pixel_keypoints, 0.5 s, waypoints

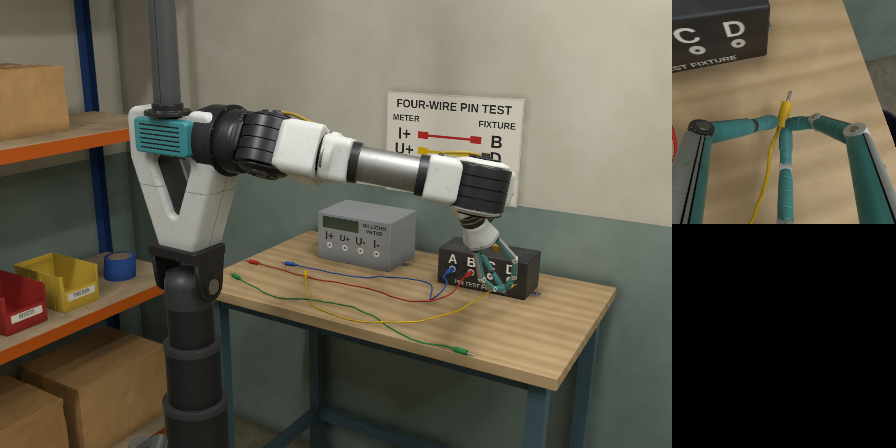R 408 154 1716, 43 78 45, 26 37 -89, 5, tips 0 -14 199, 7 4 198, -2 4 195. Base. Camera 716, 0 -96 -28

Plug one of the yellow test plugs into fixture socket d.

R656541526658588537670595535t500523491i482481490m513483491 B500500500
